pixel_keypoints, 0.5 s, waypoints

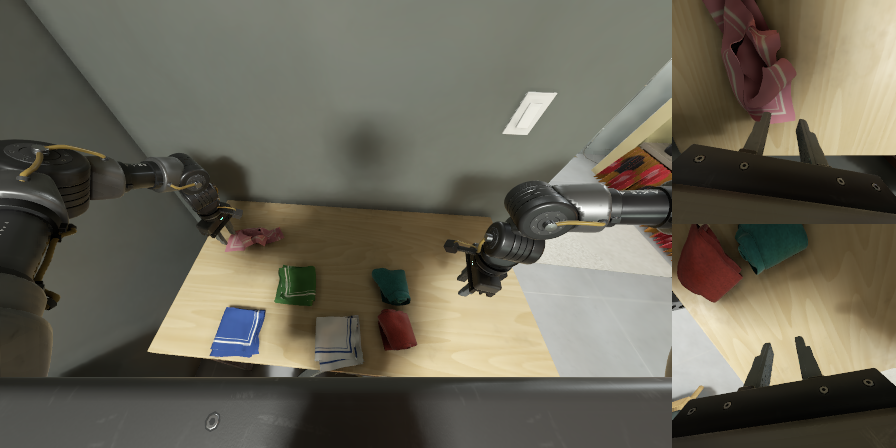R 339 163 597, 0 61 79, 26 -76 59, 31. L -382 44 790, 0 61 79, -32 75 -58, 36. Base. Head 0 52. Camera 1504, 0 -61 -79

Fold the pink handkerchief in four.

R649558500 L378501542390540538394521538 B500500500
